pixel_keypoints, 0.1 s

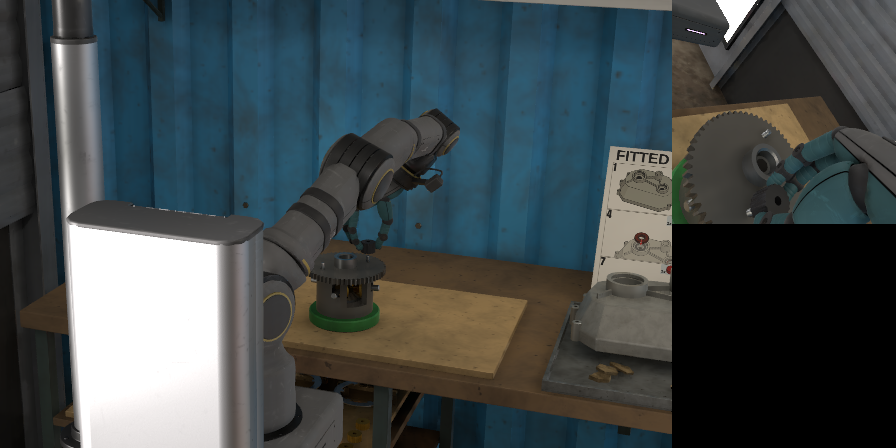R 55 31 1885, -2 95 32, -100 0 -6, 18, tips 13 24 104, 20 55 105, 5 54 105. Base. Camera 760, 2 -95 -31

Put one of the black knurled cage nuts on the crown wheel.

R534430501537531501524531501t501512497i499494498m500494498 B500500500
